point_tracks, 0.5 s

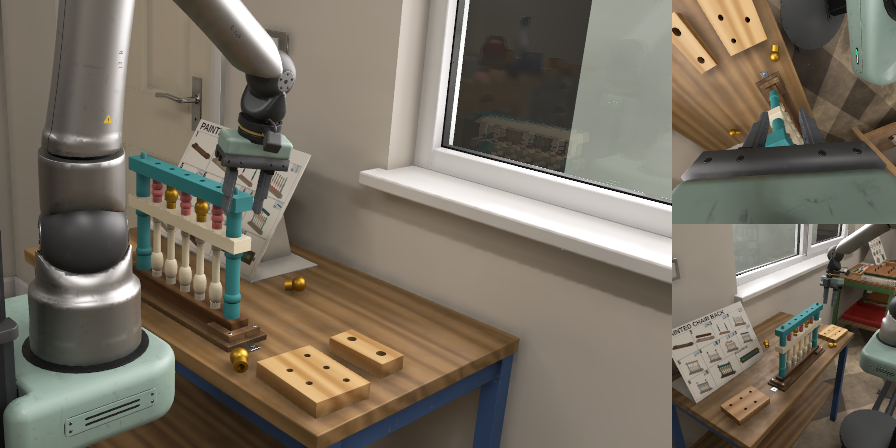R -154 -32 1320, -24 89 39, -89 -5 -45, 43. Base. Camera 657, 7 -95 -31
0: (256.1, 135.5, 1.273)
1: (259.2, 204.7, 1.334)
2: (223.0, 202.5, 1.306)
base: (0.000, 0.000, 0.000)

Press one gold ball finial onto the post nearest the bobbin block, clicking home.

0: (269.4, 212.9, 1.264)
1: (270.6, 280.2, 1.321)
2: (233.2, 275.4, 1.302)
